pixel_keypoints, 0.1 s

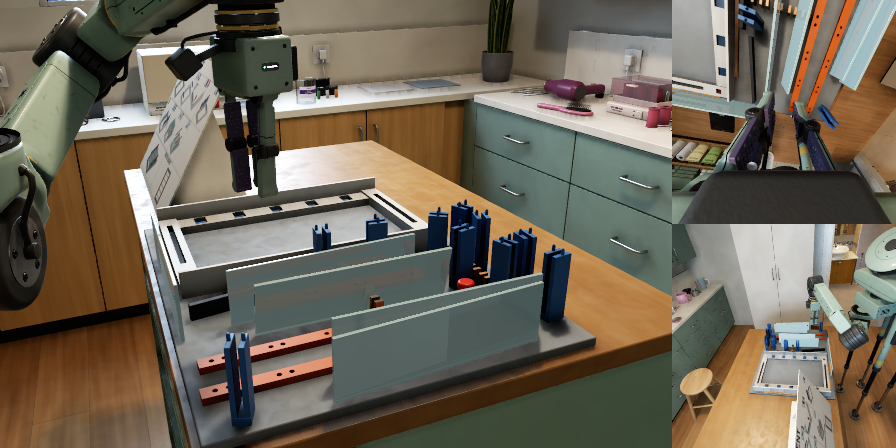R -84 -52 664, 3 93 37, 56 29 -78, 24. Base. Camera 405, -3 -93 -37

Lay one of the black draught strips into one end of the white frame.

R408287545410441538424454546 B500500500
